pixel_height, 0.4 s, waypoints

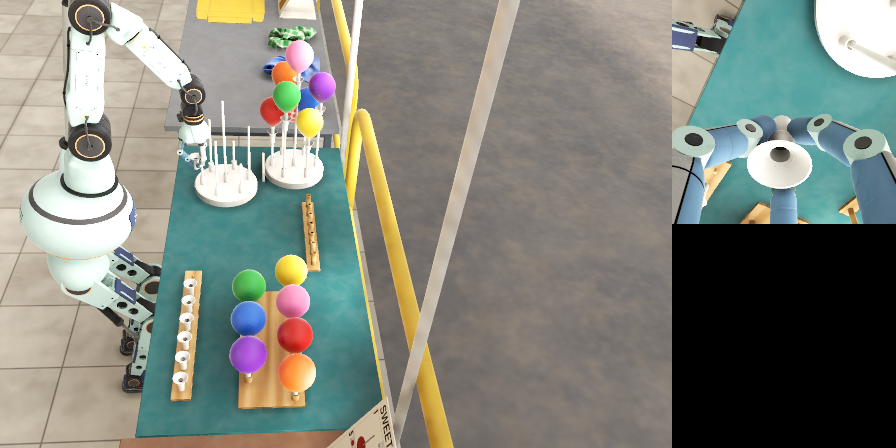R -341 1208 1675, 0 100 -1, 99 0 14, 11, tips 0 -15 146, 10 6 146, -12 7 146. Base. Camera 1435, 5 65 76, 100 -8 0

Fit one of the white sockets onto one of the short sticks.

R199139221501528500490t500510495i487493492m513492492
